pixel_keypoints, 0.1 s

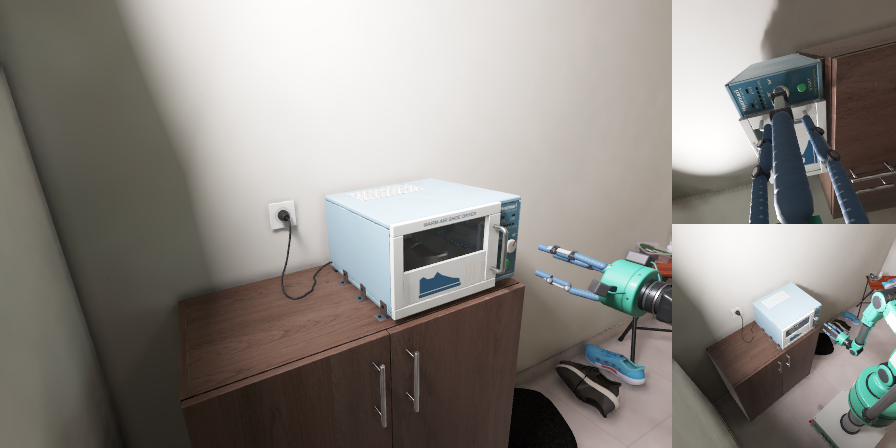R 515 86 832, -41 -25 88, 51 73 45, 62. Camera 486, -7 -95 -30

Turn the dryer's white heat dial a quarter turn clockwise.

done
